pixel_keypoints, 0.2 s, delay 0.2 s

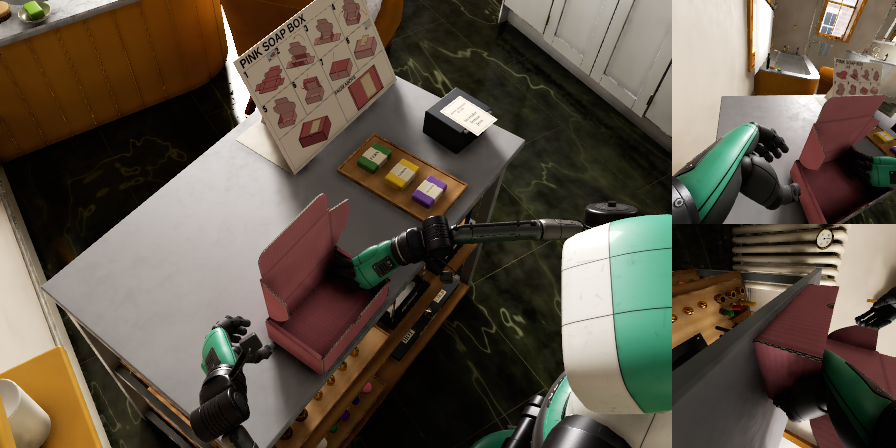R 23 91 1345, -58 -9 81, -62 70 -36, 3, tips 15 35 124, 24 54 125, 3 53 124, -13 52 121, -27 52 109. L -136 191 1091, 49 -2 87, 76 50 -41, 47, tips 15 -16 125, 21 -78 125, 4 -78 126, -12 -78 122, -27 -80 109. Base. Camera 1904, -1 -59 -81

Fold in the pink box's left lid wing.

R546581509513564507509572509t505538481i495482491m501492496r501497498l500500500 L389708459438703475411670467t500500500m500501500r500500500l499500500 B500500500
